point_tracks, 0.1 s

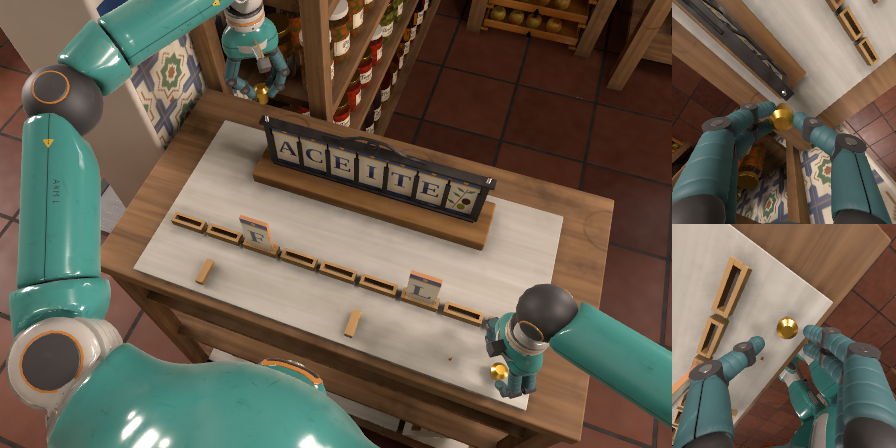R 266 227 865, 2 50 87, 26 84 -49, 43, tips 0 -30 146, 12 29 146, -12 30 147. L -136 -244 957, 2 50 87, -94 31 -16, 17, tips 0 17 145, 12 -17 146, -12 -18 146. Base. Camera 941, -2 -50 -86
0: (519.8, 340.2, 0.761)
1: (491.3, 344.7, 0.880)
2: (507.1, 381.9, 0.850)
3: (0.000, -0.030, 0.146)
4: (0.012, 0.029, 0.146)
5: (-0.012, 0.030, 0.147)
10: (248.0, 33.2, 0.853)
11: (248.9, 90.1, 0.954)
12: (269.0, 84.4, 0.960)
13: (0.000, 0.017, 0.145)
14: (0.012, -0.017, 0.146)
15: (-0.012, -0.018, 0.146)
base: (0.000, 0.000, 0.000)

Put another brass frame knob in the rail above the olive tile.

0: (522.2, 341.4, 0.760)
1: (494.1, 347.3, 0.878)
2: (508.5, 381.3, 0.850)
3: (0.000, -0.024, 0.146)
4: (0.012, 0.025, 0.146)
5: (-0.012, 0.025, 0.147)
10: (247.9, 33.0, 0.852)
11: (252.8, 88.8, 0.955)
12: (265.1, 85.3, 0.958)
13: (0.000, -0.006, 0.133)
14: (0.012, 0.001, 0.139)
15: (-0.012, 0.002, 0.139)
